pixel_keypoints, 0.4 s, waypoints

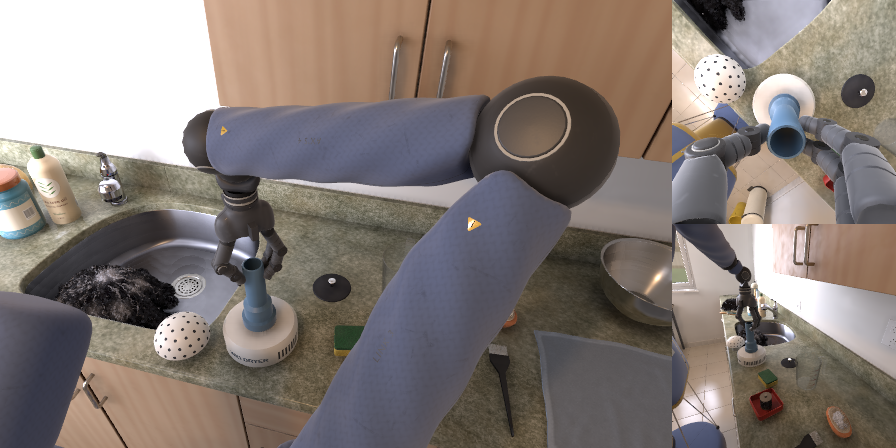R -171 98 864, -2 78 63, 85 -33 42, 32, tips 0 -27 176, 15 28 178, -15 26 177. Camera 1748, 2 -79 -62

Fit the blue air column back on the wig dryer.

R408501506407567520425571487t500517495i500484495m500488497
